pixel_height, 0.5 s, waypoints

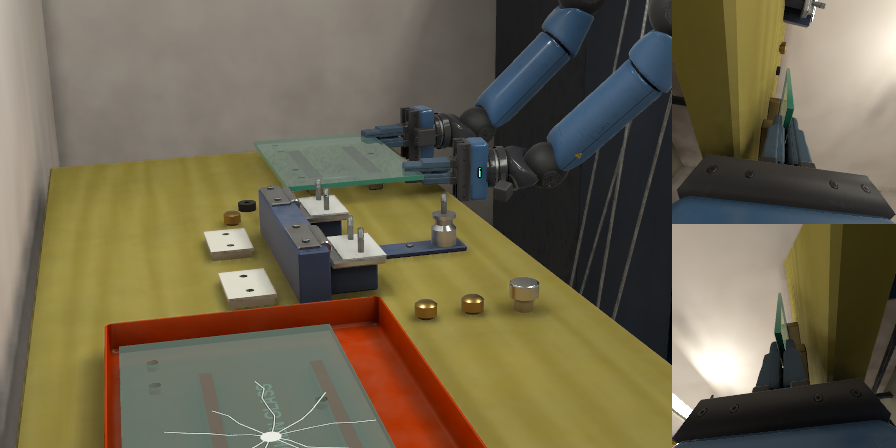R 50 420 1890, -94 0 -35, 0 100 0, 8. L 109 420 1632, -100 0 -9, 0 -100 0, 8. Base. Camera 454, -1 30 96, 100 3 0

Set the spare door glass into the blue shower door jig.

R367092118500500503492 L410120118500500502492 B500500500
